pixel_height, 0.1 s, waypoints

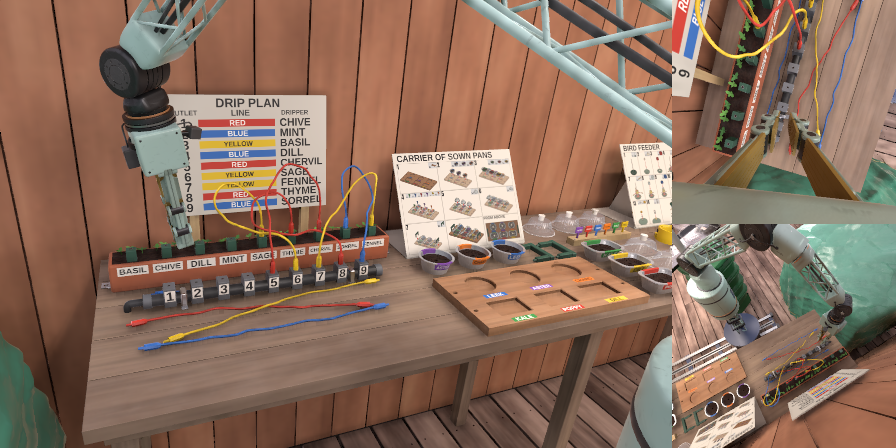R -296 423 920, 12 98 16, 48 8 -87, 19. Base. Camera 602, 2 38 92, 100 -6 0

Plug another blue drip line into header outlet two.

R167240144484518515500 B500500500
